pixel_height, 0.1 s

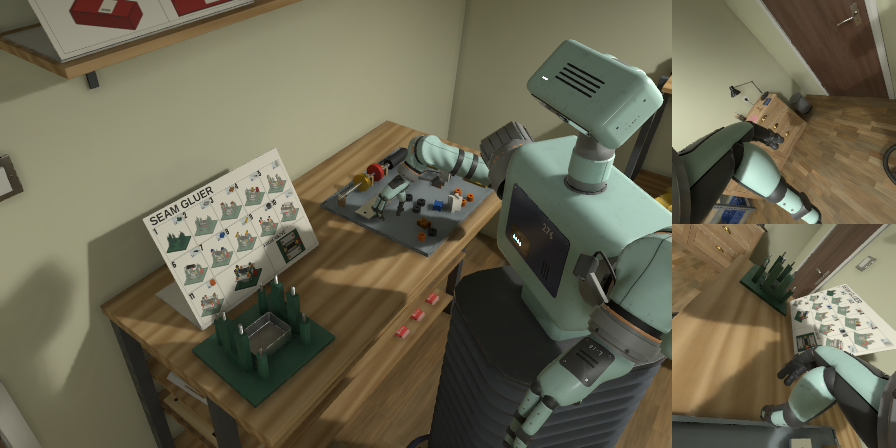R 147 888 1195, -1 100 0, -92 -1 -38, 38, tips 13 14 104, 18 64 105, 3 65 105. L 223 516 328, 0 100 0, 84 0 55, 81, tips 13 10 103, 18 -89 104, 3 -90 105. Base. Camera 992, 0 61 79, 100 0 0

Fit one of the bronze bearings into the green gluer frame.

R403212091500487499501t500500500i500500500m500500500 L545419476 B500500500
